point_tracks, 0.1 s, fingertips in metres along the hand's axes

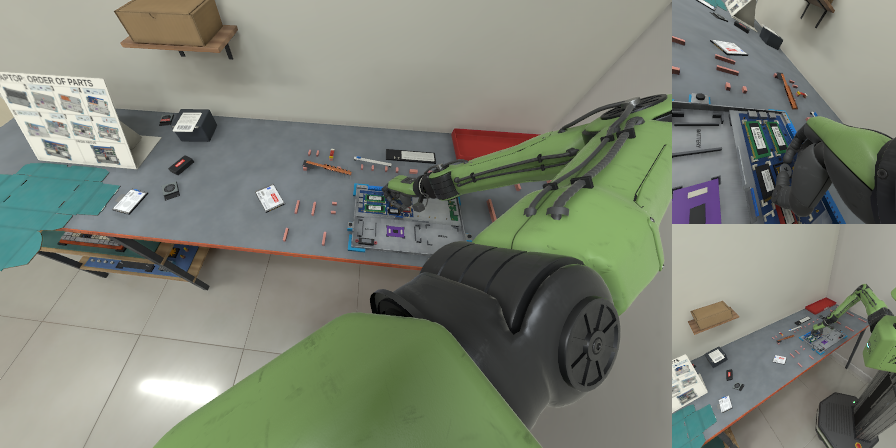R 188 -66 761, -2 50 87, -62 -69 38, 6, tips 17 31 106, 18 61 108, 7 44 70, -10 41 62. Base. Camera 634, 0 -52 -86
0: (401.7, 178.8, 0.657)
1: (394.7, 205.5, 0.756)
2: (389.1, 200.4, 0.766)
3 thumb: (0.017, 0.031, 0.106)
4 index: (0.018, 0.061, 0.108)
5 middle: (0.007, 0.044, 0.070)
6 ring: (-0.010, 0.041, 0.062)
base: (0.000, 0.000, 0.000)

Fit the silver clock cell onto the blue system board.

0: (401.2, 178.5, 0.656)
1: (394.5, 205.1, 0.755)
2: (389.1, 200.4, 0.764)
3 thumb: (0.017, 0.032, 0.106)
4 index: (0.019, 0.059, 0.107)
